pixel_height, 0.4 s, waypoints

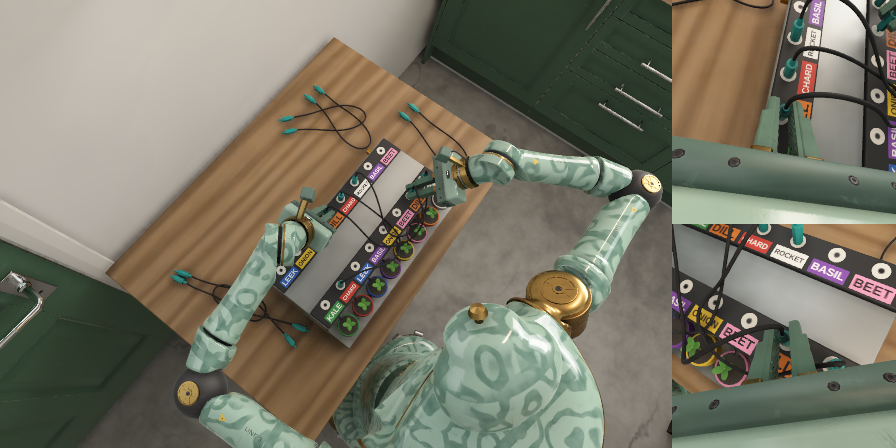R 225 922 399, -69 72 -1, -3 -2 100, 12. L 23 921 342, 43 70 57, 80 -1 -60, 11. Base. Camera 1030, 5 95 32, 100 -5 0

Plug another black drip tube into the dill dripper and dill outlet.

R408193085499500497488 L324214084497500502489 B500500500
